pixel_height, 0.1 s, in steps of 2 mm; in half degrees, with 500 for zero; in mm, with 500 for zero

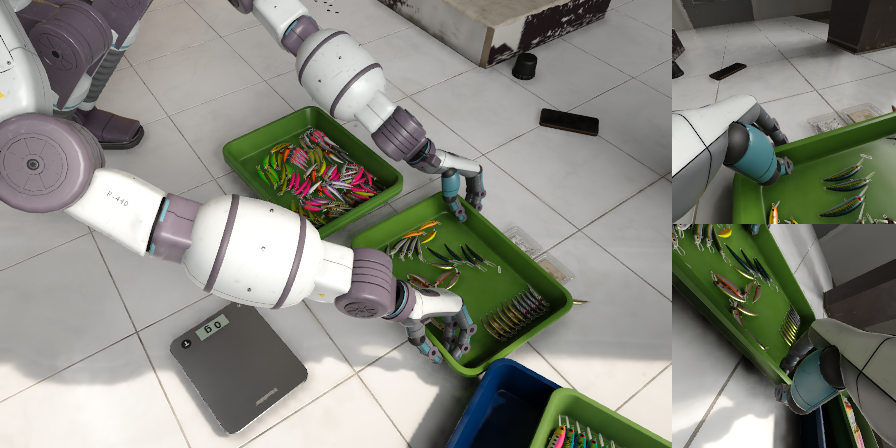R 176 836 426, 24 90 -37, 85 -2 53, 7, tips 22 47 152, 30 74 154, 6 74 153. L 272 845 761, 22 90 -37, -85 -1 -53, 0, tips 21 -50 152, 30 -72 154, 6 -66 155. Camera 877, -1 76 65, 100 1 0

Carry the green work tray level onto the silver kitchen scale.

R440345028500500500493t501512496i500490497m500497499 L464206024500500500500t502485495i500507498m501508496
